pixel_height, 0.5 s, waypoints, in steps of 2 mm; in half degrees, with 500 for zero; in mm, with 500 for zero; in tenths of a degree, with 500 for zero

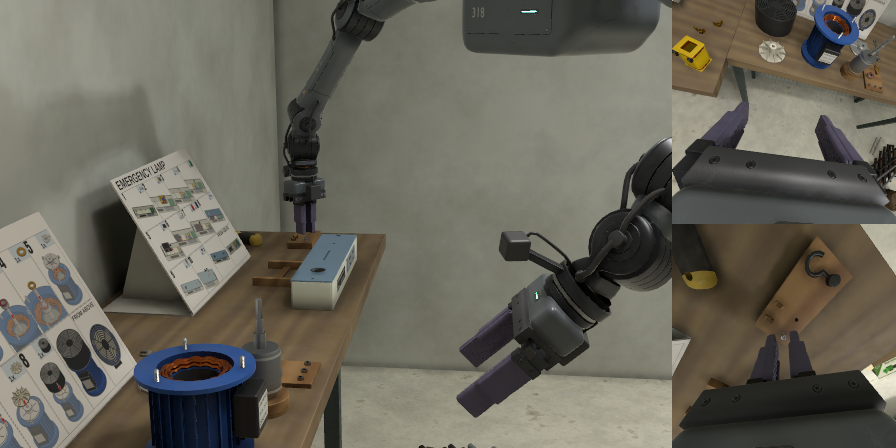R -84 512 2105, 0 100 0, 76 -1 65, 18. L 140 371 859, -70 69 19, 16 -11 98, 94. Base. Camera 1383, 0 23 97, 100 2 0

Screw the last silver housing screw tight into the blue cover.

R305233428500500500500 L474374506
